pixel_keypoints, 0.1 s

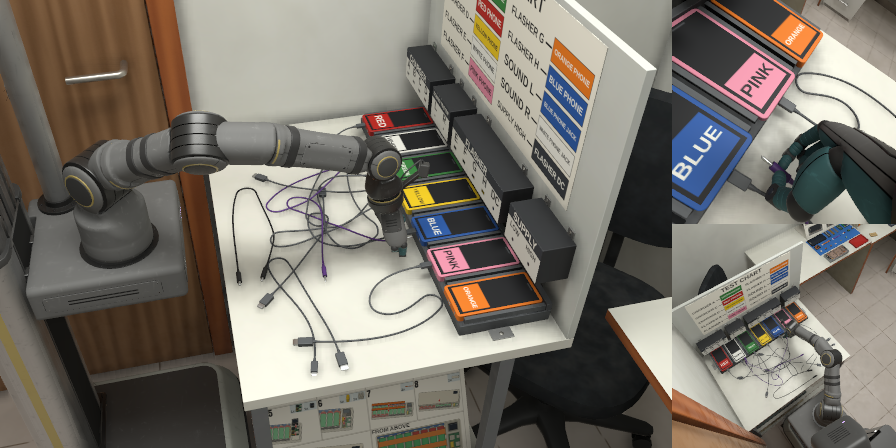R 123 32 1384, 13 25 96, 10 96 -26, 0, tips 15 30 90, 16 45 92, 5 38 53. Base. Camera 1760, -1 -76 -65

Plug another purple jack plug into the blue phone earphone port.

R561507505564519505565538504t501507497i501493496m500500500 B500500500
